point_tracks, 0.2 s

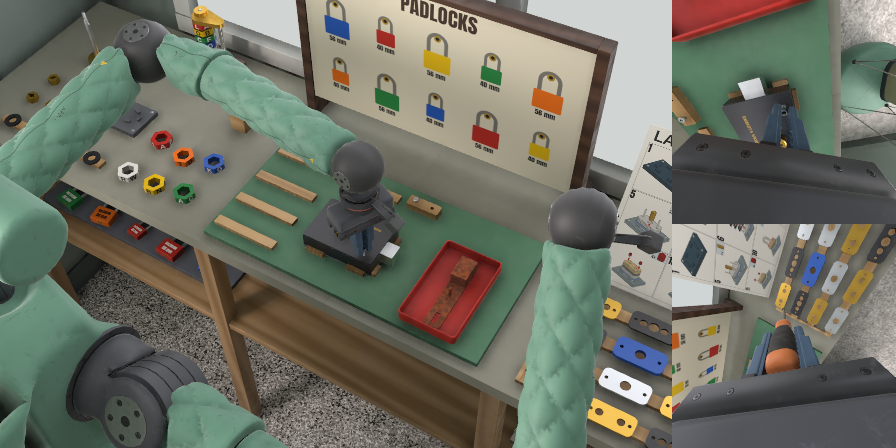R 375 58 1335, 29 29 91, 7 94 -32, 29. L 49 40 1646, 6 64 76, -86 42 -28, 9. Camera 1361, -6 -64 -76
0: (585.0, 239.8, 1.226)
1: (585.4, 246.2, 1.343)
2: (590.9, 277.8, 1.327)
10: (359.2, 201.6, 1.554)
11: (355.0, 248.4, 1.642)
12: (368.5, 241.7, 1.650)

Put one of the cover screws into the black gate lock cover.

0: (584.9, 239.8, 1.226)
1: (586.9, 255.1, 1.338)
2: (589.3, 268.6, 1.332)
10: (359.0, 203.6, 1.558)
11: (356.8, 249.2, 1.646)
12: (366.3, 244.5, 1.652)
